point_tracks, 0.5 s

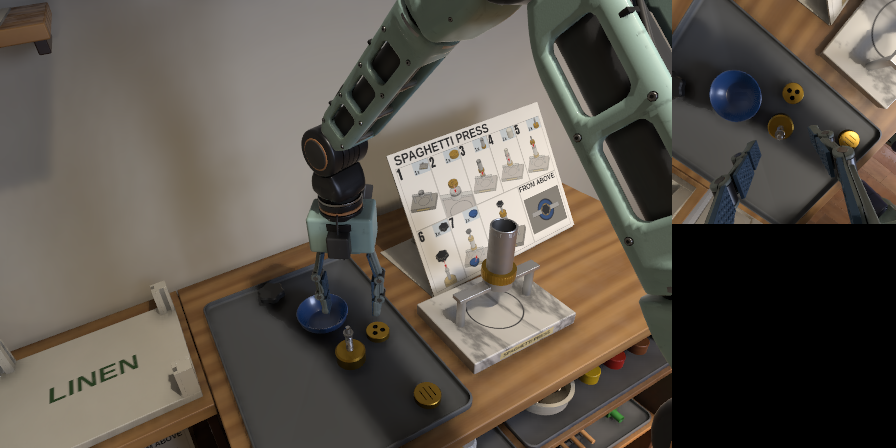R 25 127 787, 9 82 56, 98 2 -19, 71. Base. Camera 679, -10 -83 -55
0: (343.8, 241.9, 0.720)
1: (323.1, 299.0, 0.795)
2: (377.3, 301.6, 0.778)
base: (0.000, 0.000, 0.000)

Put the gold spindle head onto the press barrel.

0: (338.8, 257.9, 0.733)
1: (318.2, 312.8, 0.808)
2: (373.0, 315.1, 0.791)
base: (0.000, 0.000, 0.001)
